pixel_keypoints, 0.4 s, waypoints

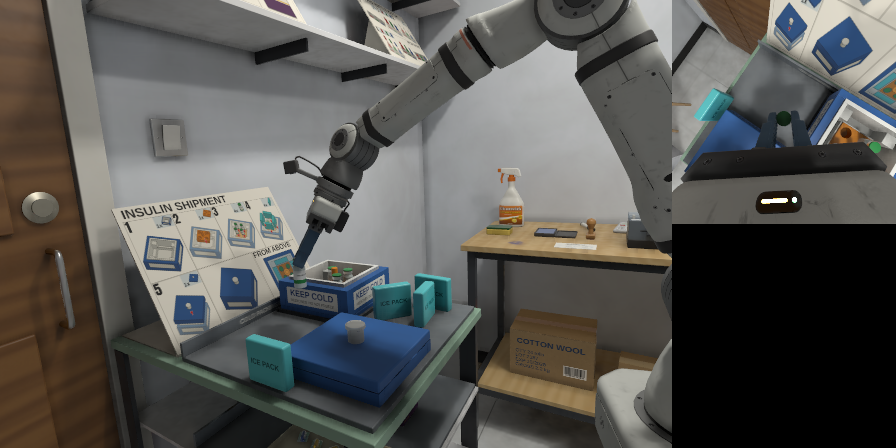R -65 64 734, -44 89 12, -6 -16 99, 19. Camera 333, -7 -98 -17

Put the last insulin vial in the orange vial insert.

R503450619478529632478526603
